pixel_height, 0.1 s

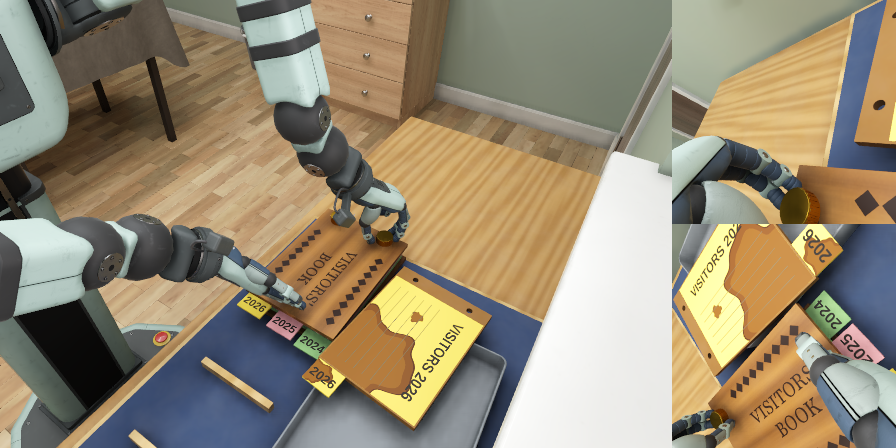R -55 449 435, 71 3 70, 22 94 -26, 25, tips 46 87 62, 22 121 81, 4 129 86, -15 119 85. L 78 528 539, -1 100 -1, -95 -2 -33, 27, tips 13 -21 104, 20 -61 106, 5 -60 105, -8 -35 48. Base. Camera 595, 0 68 73, 100 -1 0

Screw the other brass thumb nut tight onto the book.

R292249141500500501502t500500500i500501499m496505493r500502497 L382235067502443500503t500502500i500499499m500499500r500500500 B500500500
